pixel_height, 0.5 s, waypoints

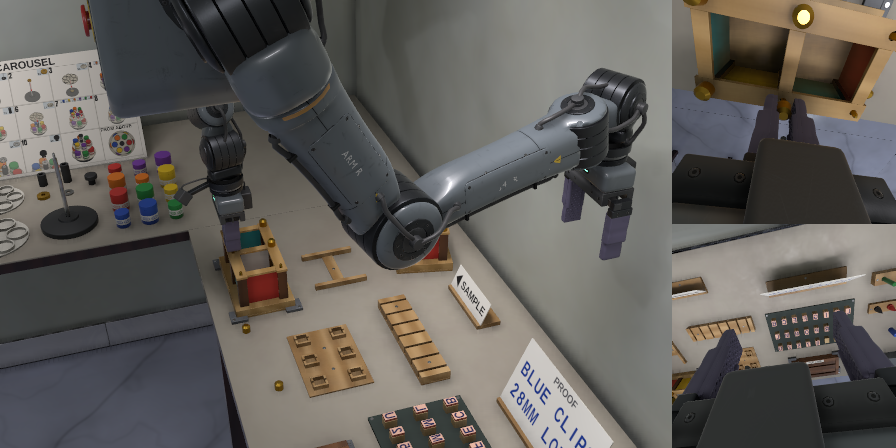R 352 667 1005, 0 100 0, 29 0 -96, 94. L -234 919 1377, 0 100 0, 29 0 -96, 15. Base. Camera 1035, -1 54 84, 100 3 0

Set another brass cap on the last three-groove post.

R589230368 L231243110500500500485 B500500500
